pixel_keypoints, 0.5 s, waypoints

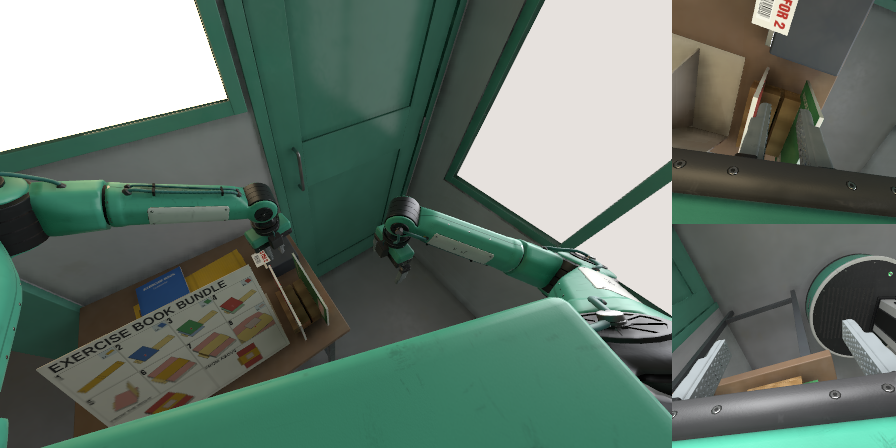R 152 115 691, 0 64 77, 41 70 -58, 110. L -180 84 693, -2 64 77, 75 -50 43, 26. Base. Head -15 50. Camera 786, 0 -63 -77

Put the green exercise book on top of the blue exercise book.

R557521500 L466533419478562429463575433 B500500500
